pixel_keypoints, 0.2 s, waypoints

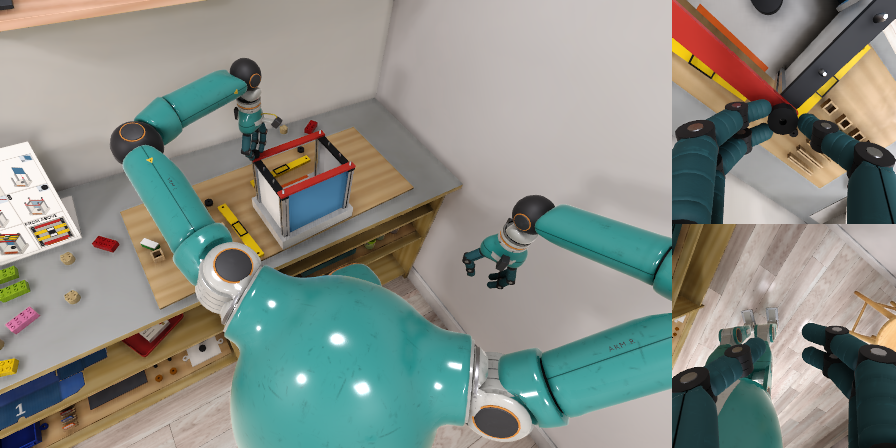R 339 119 872, -8 58 81, 92 35 -16, 31, tips 0 -25 145, 12 23 147, -12 23 147. L -230 -205 1061, -8 61 79, -26 75 -61, 21, tips 0 20 145, 12 -19 146, -12 -17 146. Base. Camera 1001, 8 -60 -79

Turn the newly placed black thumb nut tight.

R667533501635570499654580500t500501500i500499500m500499499 L414335496419397494418380498t500503500i500497500m500498500 B501500500
